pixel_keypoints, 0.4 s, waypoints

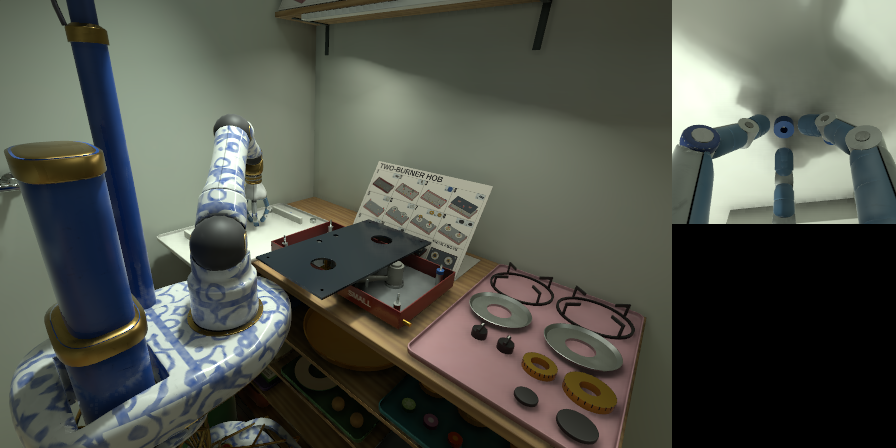R -306 -16 1306, -3 92 40, -13 -40 91, 30, tips 0 -23 147, 20 11 146, -20 12 147. Base. Camera 527, 4 -92 -38

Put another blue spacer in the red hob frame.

R418452503420501499421492507t500500500i500500500m500500500 B500500500
